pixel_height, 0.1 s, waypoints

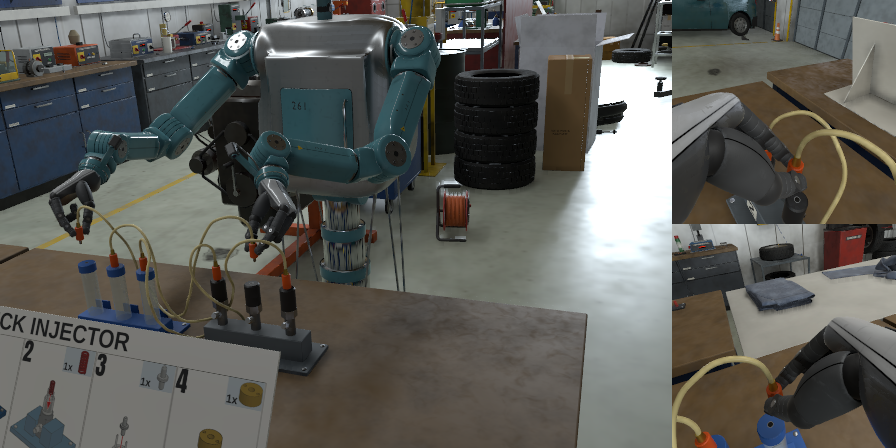R -530 424 1230, 35 68 -64, -88 -1 -48, 1, tips 13 36 124, 15 59 126, 7 45 62. L -164 425 1092, -47 68 -57, -77 0 64, 2, tips 15 -34 125, 16 -58 126, 6 -45 62. Base. Camera 630, -2 34 94, 100 5 0

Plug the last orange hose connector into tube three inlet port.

R078228206500500500499t504515495i503484495m500499500 L255245206500501500498t503485495i503515495m500500501 B500500500
